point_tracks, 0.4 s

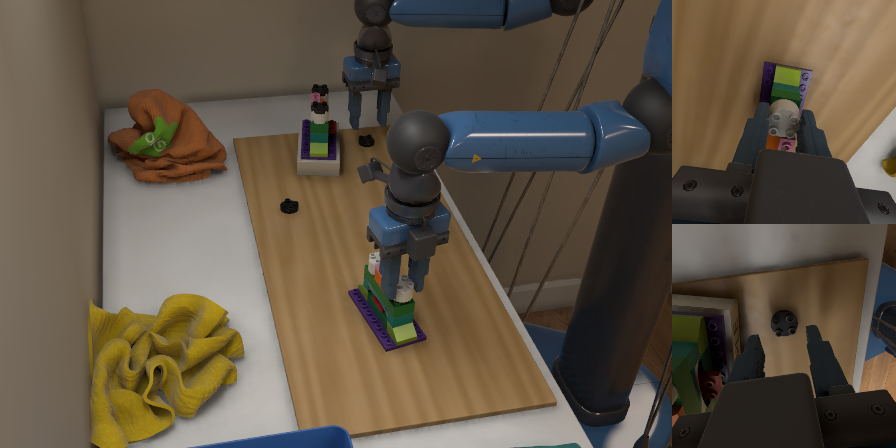R 60 -196 1514, -4 79 61, 96 -14 24, 43. L 90 79 1089, -3 79 61, -92 22 -33, 30. Base. Camera 825, 4 -79 -61
0: (371.2, 59.7, 1.441)
1: (351.0, 120.1, 1.506)
2: (383.0, 116.4, 1.521)
10: (409.3, 210.8, 1.015)
11: (384.7, 286.5, 1.081)
12: (417.8, 277.4, 1.097)
base: (0.000, 0.000, 0.000)

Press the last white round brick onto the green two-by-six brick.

0: (371.1, 59.7, 1.441)
1: (350.9, 120.2, 1.506)
2: (382.9, 116.4, 1.522)
10: (408.6, 211.0, 1.019)
11: (394.2, 283.7, 1.089)
12: (407.3, 280.1, 1.095)
